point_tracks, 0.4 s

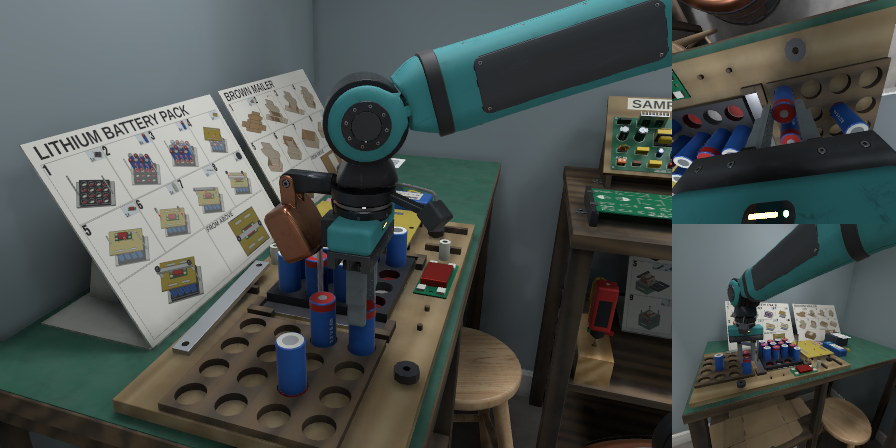R 31 97 625, 1 92 38, -32 36 -87, 31. Camera 1217, -1 -92 -38
0: (362.3, 210.5, 0.580)
1: (366.7, 294.7, 0.648)
2: (354.7, 316.1, 0.603)

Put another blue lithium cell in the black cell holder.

0: (362.7, 190.3, 0.572)
1: (366.7, 278.9, 0.637)
2: (355.8, 296.5, 0.599)
